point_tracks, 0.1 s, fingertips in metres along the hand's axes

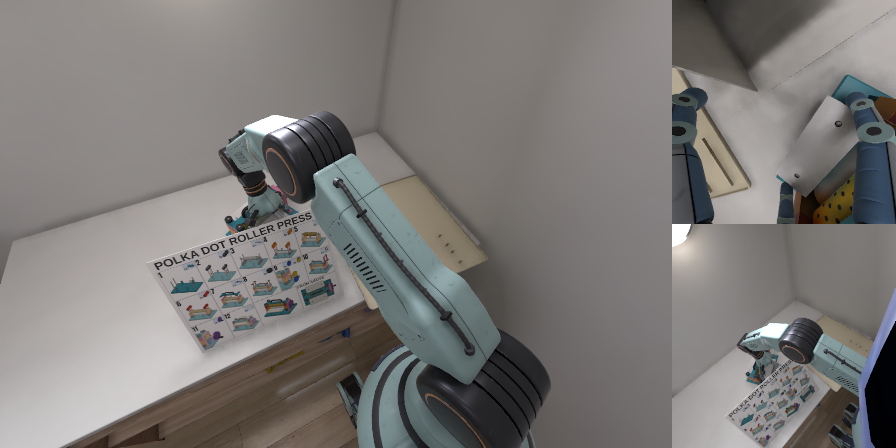R -177 18 800, 24 73 64, -73 -30 61, 142, tips 0 -93 139, 71 42 147, -76 49 142. Base. Head -26 54. Camera 732, 0 -58 -81
0: (261.3, 198.1, 0.723)
1: (294.5, 237.5, 0.751)
2: (262.9, 221.1, 0.850)
3 thumb: (0.000, -0.093, 0.139)
4 index: (0.071, 0.042, 0.147)
5 middle: (-0.076, 0.049, 0.142)
base: (0.000, 0.000, 0.000)
head: (-0.452, 0.948)

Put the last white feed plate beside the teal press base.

0: (262.7, 196.6, 0.722)
1: (295.8, 236.1, 0.750)
2: (264.1, 219.8, 0.849)
3 thumb: (0.000, -0.095, 0.138)
4 index: (0.071, 0.042, 0.146)
5 middle: (-0.078, 0.050, 0.141)
